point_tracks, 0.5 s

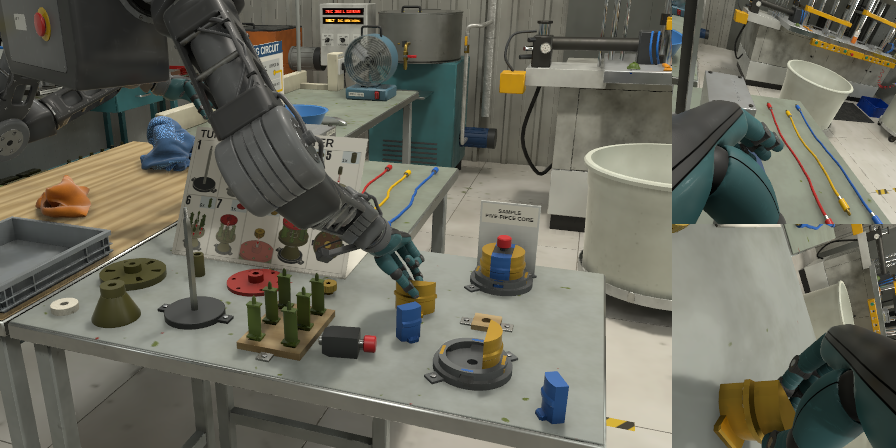R 143 115 1226, 57 80 16, 21 -33 92, 20, tips 15 29 125, 24 63 126, 6 63 125, -10 40 66. L -287 -278 1635, 73 67 -10, -41 33 -85, 96, tips 15 12 123, 21 -106 124, 4 -106 125, -13 -107 122. Camera 580, -1 -94 -34
0: (376.1, 233.1, 1.206)
1: (411.6, 290.0, 1.208)
2: (413.8, 281.0, 1.244)
3: (0.015, 0.029, 0.125)
4: (0.024, 0.063, 0.126)
5: (0.006, 0.063, 0.125)
6: (-0.010, 0.040, 0.066)
10: (183.3, 77.8, 1.647)
11: (204.5, 114.1, 1.586)
12: (231.0, 105.5, 1.685)
13: (0.015, 0.012, 0.123)
14: (0.021, -0.106, 0.124)
15: (0.004, -0.106, 0.125)
16: (-0.013, -0.107, 0.122)

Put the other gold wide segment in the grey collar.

0: (376.2, 233.2, 1.206)
1: (412.2, 288.1, 1.216)
2: (413.4, 283.0, 1.236)
3: (0.017, 0.054, 0.116)
4: (0.022, 0.050, 0.122)
5: (0.006, 0.049, 0.120)
6: (-0.010, 0.040, 0.060)
10: (183.3, 77.8, 1.647)
11: (204.6, 114.1, 1.586)
12: (231.0, 105.5, 1.685)
